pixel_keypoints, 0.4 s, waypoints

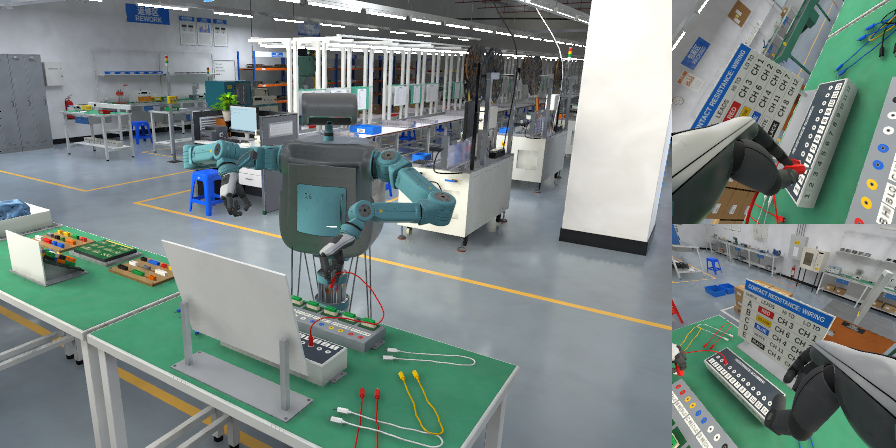R -287 -30 1670, 47 86 21, -35 40 -85, 11, tips 18 28 106, 17 65 108, 6 43 74. L -10 166 1607, 5 100 6, 84 -7 54, 0, tips 15 -37 124, 16 -57 126, 7 -44 64. Base. Camera 832, 1 -96 -28

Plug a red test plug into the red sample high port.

R389434500t500499500i500499500m500500500 L514559535525616519520617520t503475489i506529486m500500500 B500500500
